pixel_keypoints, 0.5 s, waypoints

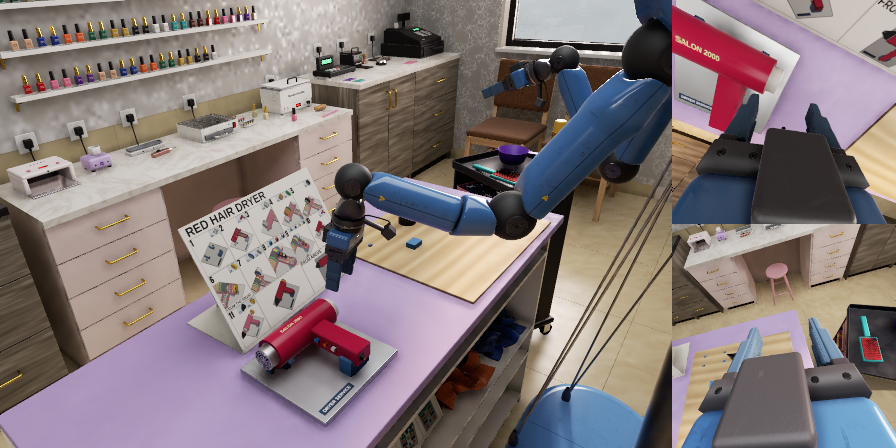R 479 -406 1500, -61 16 78, 70 -35 62, 68. L 8 114 1074, -12 89 45, 40 -37 84, 68. Base. Camera 730, -4 -89 -46

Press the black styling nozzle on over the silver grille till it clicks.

R691277500 L541438664519492642526513646 B500500500
